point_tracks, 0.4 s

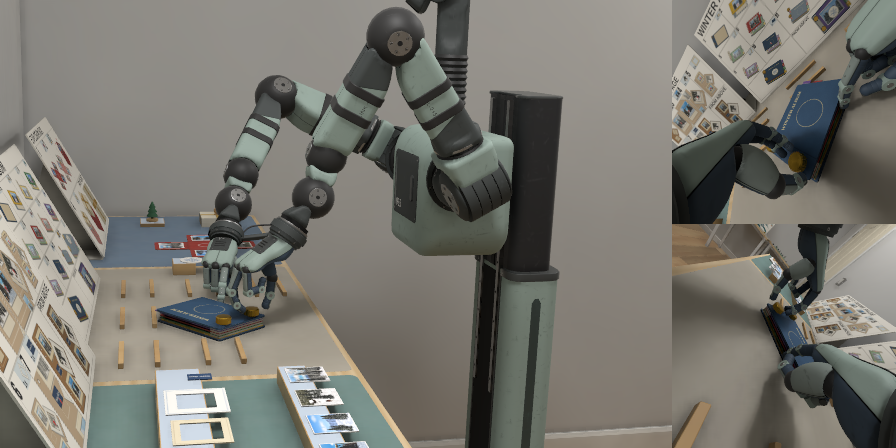R -205 139 1648, -6 100 1, -12 1 -99, 0, tips 28 66 79, 24 92 102, 5 34 54, -8 31 49. L -136 131 1509, -4 98 20, 88 -6 46, 31, tips 13 -18 104, 20 -61 106, 6 -61 105, -8 -34 55. Base. Camera 469, 3 -98 -19
0: (224.8, 233.8, 1.647)
1: (222.2, 299.9, 1.658)
2: (219.5, 300.9, 1.638)
3: (0.028, 0.066, 0.079)
4: (0.024, 0.092, 0.102)
5: (0.005, 0.034, 0.054)
6: (-0.008, 0.031, 0.049)
10: (254.0, 231.5, 1.485)
11: (266.4, 301.2, 1.521)
12: (237.7, 304.2, 1.497)
13: (0.013, -0.018, 0.104)
14: (0.020, -0.061, 0.106)
15: (0.006, -0.061, 0.105)
16: (-0.008, -0.034, 0.055)
base: (0.000, 0.000, 0.000)

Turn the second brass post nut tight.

0: (224.7, 234.0, 1.646)
1: (222.2, 300.2, 1.657)
2: (219.5, 301.2, 1.637)
3: (0.027, 0.067, 0.080)
4: (0.025, 0.093, 0.102)
10: (253.6, 231.5, 1.483)
11: (267.1, 304.4, 1.502)
12: (237.4, 301.3, 1.512)
